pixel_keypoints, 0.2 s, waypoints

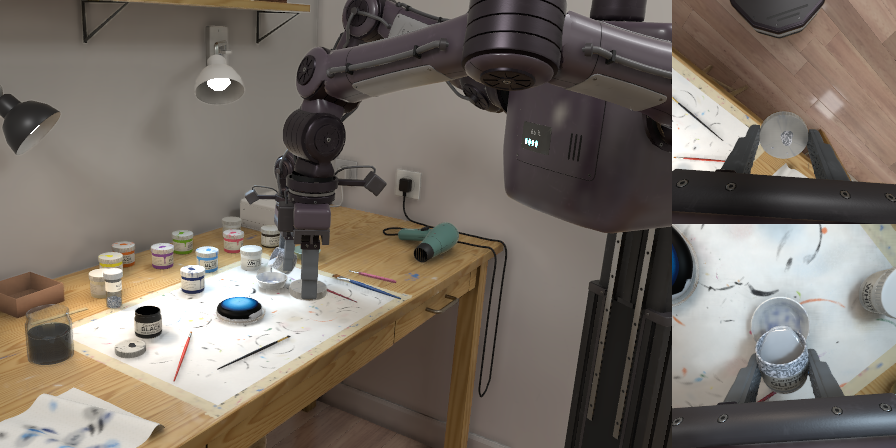R -113 83 1529, -11 96 27, -25 -28 93, 46. L -38 82 963, -4 96 28, 6 28 -96, 51. Camera 576, 5 -96 -28

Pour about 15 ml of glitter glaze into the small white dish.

R450477499451560503446547497 L475462500473597505471573495
